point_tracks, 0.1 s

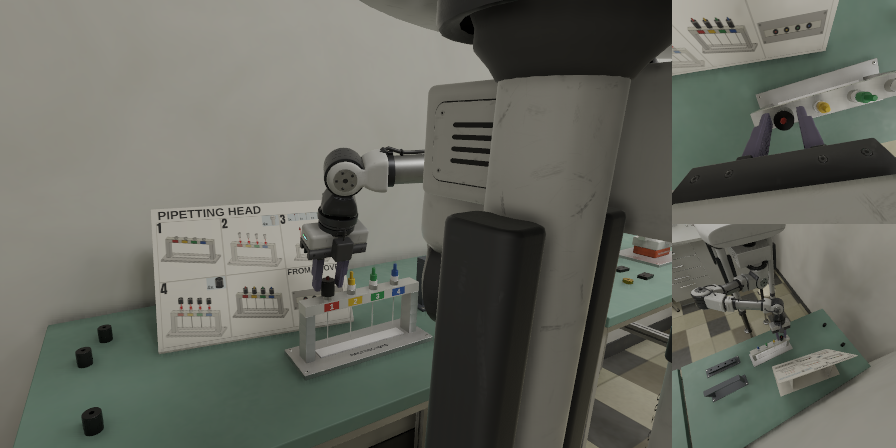R -15 109 768, -13 86 49, 91 -10 41, 35. Base. Camera 449, 1 -97 -24
0: (335.0, 225.9, 0.710)
1: (313.4, 282.9, 0.757)
2: (340.1, 278.3, 0.780)
base: (0.000, 0.000, 0.000)

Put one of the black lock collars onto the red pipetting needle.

0: (335.0, 225.7, 0.711)
1: (313.5, 282.9, 0.757)
2: (340.1, 278.3, 0.780)
